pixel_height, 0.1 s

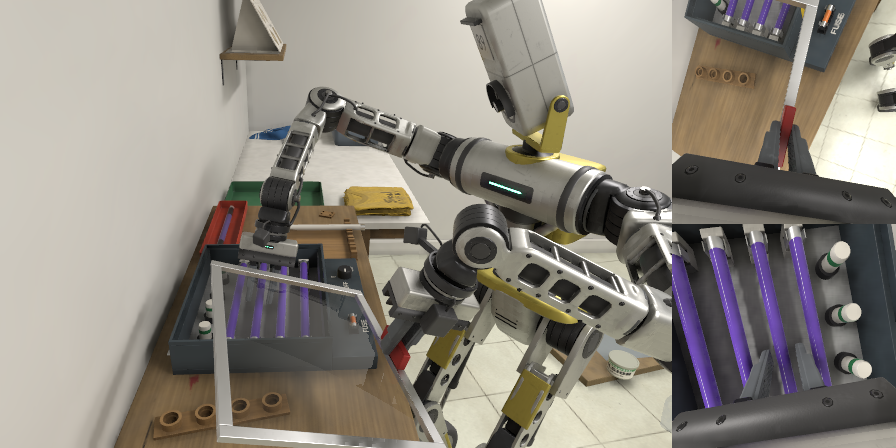R -138 539 818, -17 94 -30, -98 -20 -7, 30. L 96 431 539, -38 91 17, 91 34 23, 12. Base. Camera 569, 1 42 91, 100 -3 0

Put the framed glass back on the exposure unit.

R261284051500500500500 L388334141499501501488
